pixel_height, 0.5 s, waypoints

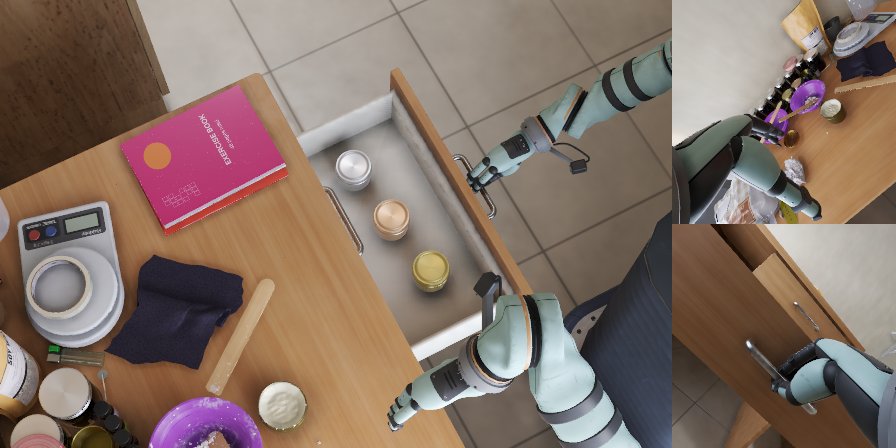R 186 1747 721, -51 82 -26, -73 -57 -37, 0, tips 14 38 103, 18 45 105, 5 42 105. L 74 1300 269, 1 100 0, 89 -1 45, 81, tips 13 10 103, 18 -89 104, 3 -89 105. Camera 1791, -3 94 35, 100 3 0

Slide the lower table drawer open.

R514165048500500500500t503524486i498481490m499491495 L432397491500500500500
